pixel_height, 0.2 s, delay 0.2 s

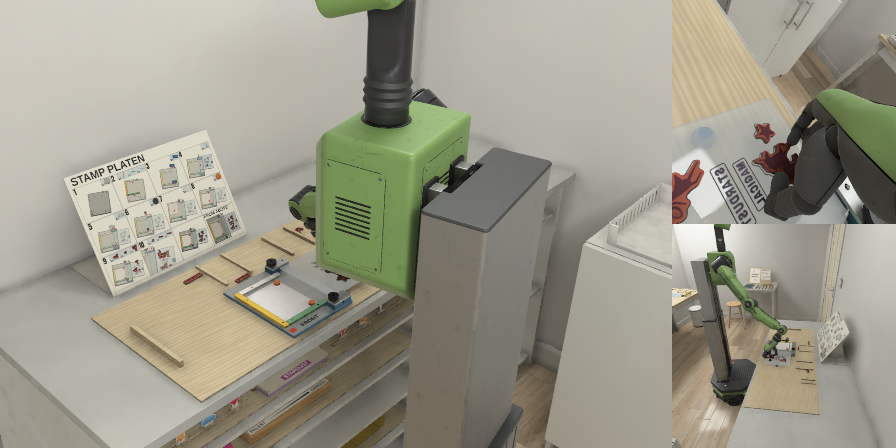R 44 1043 1598, -4 100 1, 97 4 -22, 22, tips 17 21 106, 17 71 107, 6 44 67, -10 42 60. Base. Camera 1067, 1 49 87, 100 -2 0

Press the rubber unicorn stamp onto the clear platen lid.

R346276026500500500504t500498500i499504501m500500501r500500501 B500500500
